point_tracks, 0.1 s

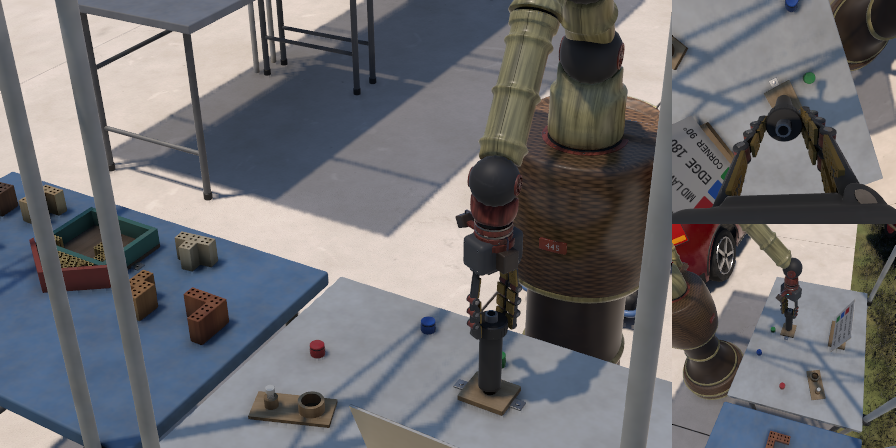R 270 168 1825, 6 85 52, 85 -32 43, 54. Camera 2070, -5 -85 -52
0: (491.7, 261.9, 1.763)
1: (473.5, 327.2, 1.809)
2: (506.7, 312.0, 1.841)

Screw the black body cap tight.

0: (491.7, 262.4, 1.763)
1: (471.1, 321.4, 1.825)
2: (509.5, 318.5, 1.825)
